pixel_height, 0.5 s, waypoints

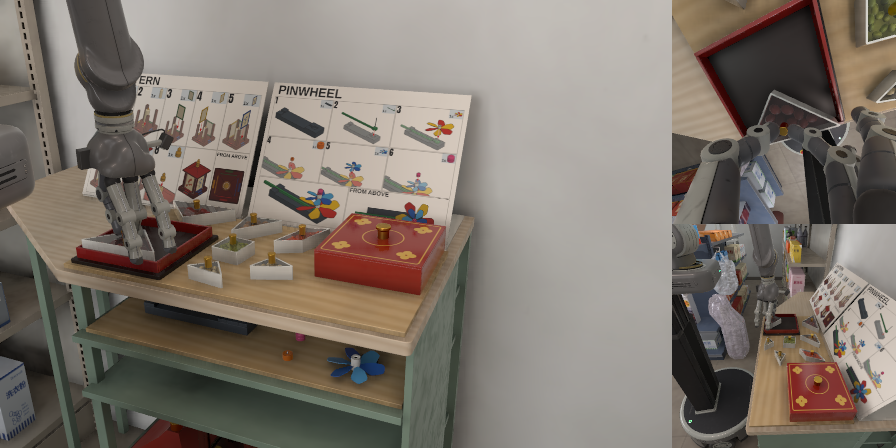R -364 404 984, -6 100 6, 70 9 -71, 9, tips 0 -18 176, 30 96 176, 0 14 178, -30 96 176. Camera 480, 0 37 93, 100 0 0

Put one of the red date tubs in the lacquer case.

R124231068500500500491t500507497i500500500m500491496r500500500
